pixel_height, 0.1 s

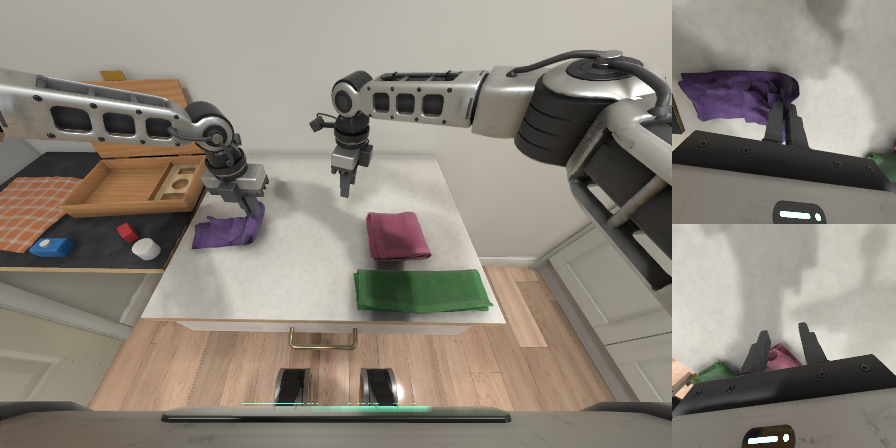R 30 376 414, -1 100 0, 34 0 94, 40. L -195 394 348, 4 100 3, 99 -4 -9, 6. Base. Head 0 52. Camera 571, 0 79 62, 100 0 0

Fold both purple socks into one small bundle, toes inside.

R347185195 L231204201499494487499 B500500500 E500500
